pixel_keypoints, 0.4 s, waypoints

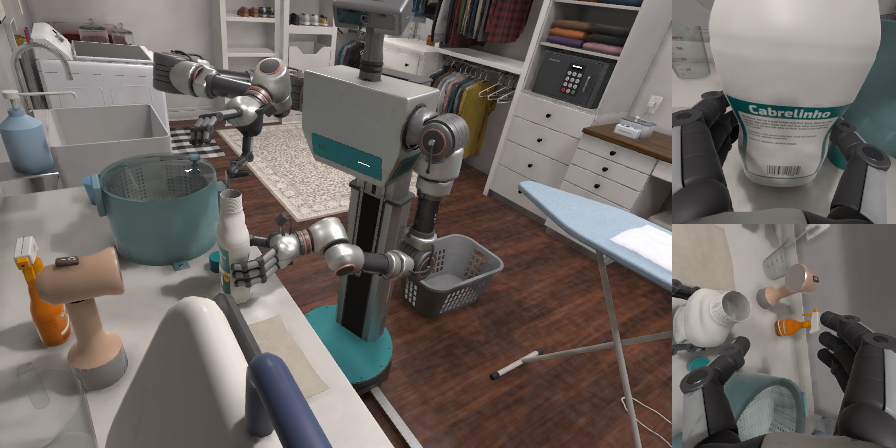R -246 -146 839, -43 81 -40, -48 -58 -66, 76, tips 0 -48 145, 23 46 147, 0 46 147, -23 46 147. L -230 82 926, -93 23 -30, -37 -51 77, 89, tips 0 56 146, 23 -52 147, 0 -50 147, -23 -55 147. Camera 1570, 9 -85 -52

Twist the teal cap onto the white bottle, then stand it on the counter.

R401366524395452558364420537t500499500i500501500m500501500r500501500 L467525464413520473417556480t500464496i500523499m500521499r500522500
